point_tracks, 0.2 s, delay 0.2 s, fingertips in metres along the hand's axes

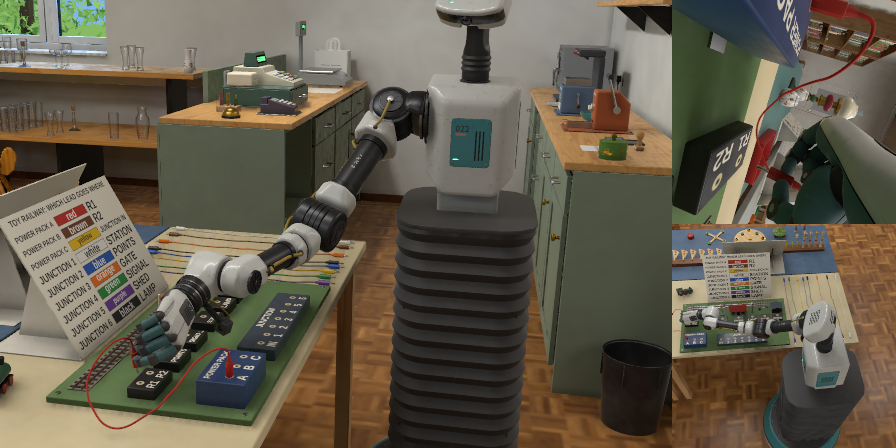R -345 226 1331, -83 50 -24, 41 25 -88, 0, tips 19 35 106, 19 56 108, 7 45 62, -10 43 55, -22 42 51. Base. Camera 1416, 2 -96 -26
0: (191.3, 320.2, 1.359)
1: (127.5, 356.0, 1.340)
2: (129.6, 360.9, 1.322)
3 thumb: (0.019, 0.035, 0.106)
4 index: (0.019, 0.056, 0.108)
5 middle: (0.007, 0.045, 0.062)
6 ring: (-0.010, 0.043, 0.055)
7 little: (-0.022, 0.042, 0.051)
base: (0.000, 0.000, 0.000)

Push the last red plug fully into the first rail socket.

0: (190.7, 326.8, 1.364)
1: (127.1, 362.6, 1.344)
2: (129.3, 367.6, 1.326)
3 thumb: (0.020, 0.043, 0.102)
4 index: (0.020, 0.049, 0.104)
6 ring: (-0.011, 0.043, 0.056)
7 little: (-0.021, 0.042, 0.051)
